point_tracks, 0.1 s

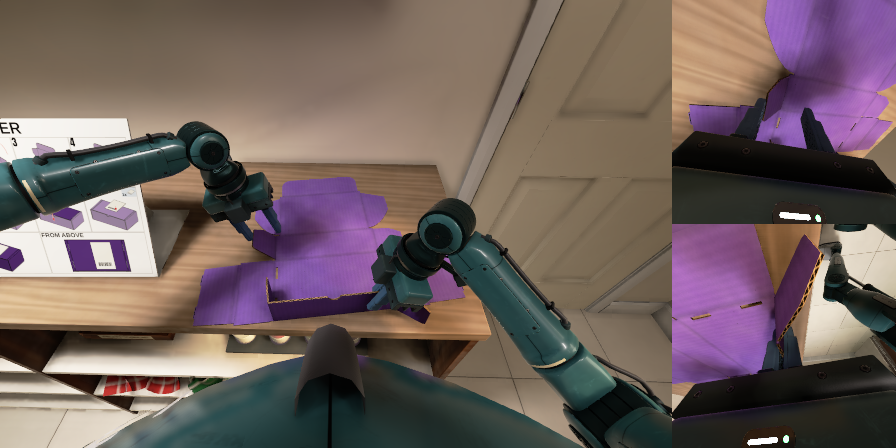R 68 138 539, -38 65 66, 12 74 -66, 3. L -149 12 611, 25 62 74, 96 -26 -10, 51. Base. Head -1 48. Camera 527, 0 -67 -74
0: (409.7, 262.4, 0.460)
1: (372.0, 294.7, 0.546)
2: (374.5, 306.3, 0.531)
10: (231.4, 186.8, 0.521)
11: (277.8, 224.4, 0.607)
12: (245.0, 233.6, 0.614)
base: (0.000, 0.000, 0.000)
head: (-0.014, 0.833)

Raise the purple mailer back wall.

0: (408.5, 265.1, 0.466)
1: (371.5, 297.7, 0.551)
2: (373.8, 307.8, 0.538)
10: (239.8, 186.3, 0.523)
11: (288.4, 222.3, 0.605)
12: (257.2, 233.0, 0.615)
head: (-0.016, 0.833)
